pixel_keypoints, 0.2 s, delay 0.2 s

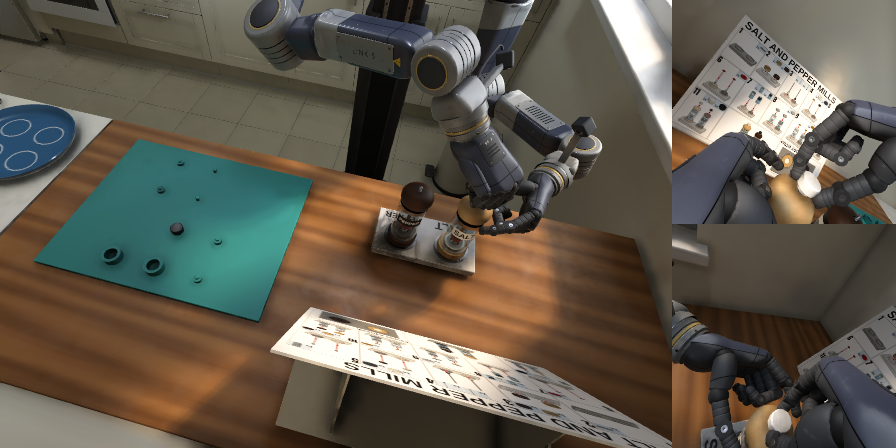R 244 -44 577, 10 48 87, 63 65 -43, 8, tips 15 31 124, 15 63 125, 7 45 63, -10 43 56, -22 42 51. L 251 -26 603, -99 9 10, -1 -82 57, 51, tips 15 -2 124, 15 -92 125, 6 -43 74, -10 -40 66, -21 -39 59. Base. Camera 1463, 7 -57 -82

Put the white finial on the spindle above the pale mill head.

R667388500636449502652468498t500496500i500504500m500500500r500500500l500499500 L713467500636455498645499503t500500500i500500500m500500500r500500500l501500500 B500500500
